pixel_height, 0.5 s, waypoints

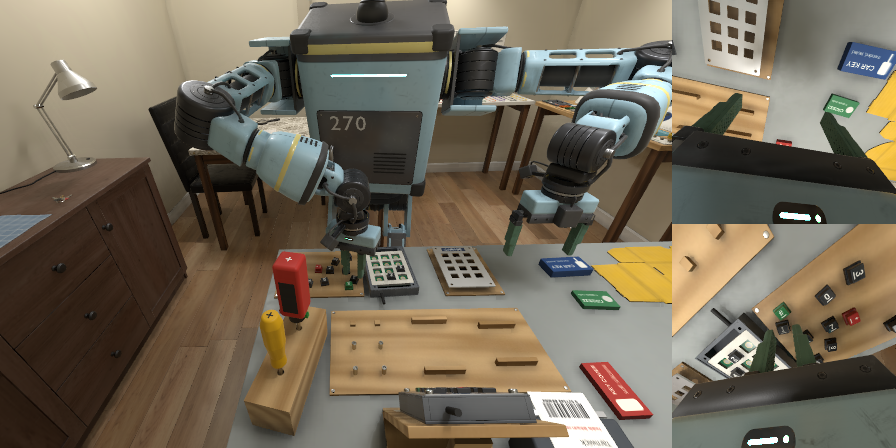R 28 476 548, 2 100 0, -92 1 39, 24. L 400 382 495, -1 100 -1, 100 1 0, 110. Base. Camera 510, -1 53 85, 100 3 0

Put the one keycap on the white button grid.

R353274021500498500499 L538247127
